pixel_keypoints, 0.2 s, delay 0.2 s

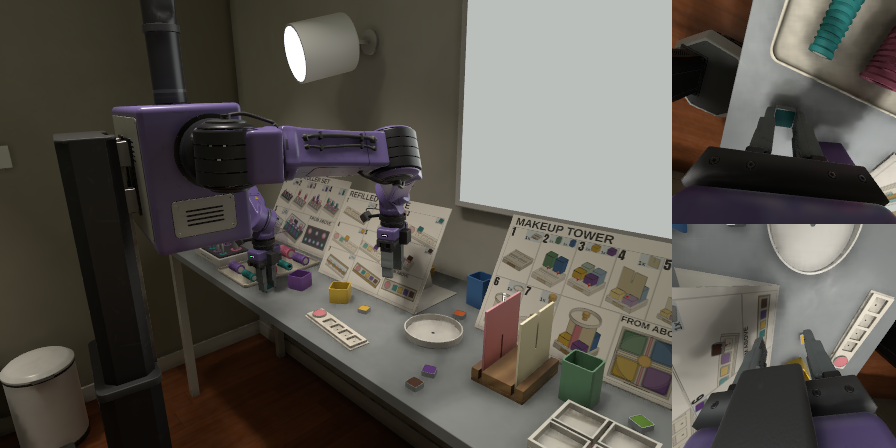R 151 120 1184, 4 96 28, -51 26 -82, 54. L -211 187 1364, 4 96 28, 61 -24 75, 27. Base. Camera 570, -4 -96 -28

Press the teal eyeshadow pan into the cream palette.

R555501500 L428527494435579491426586497
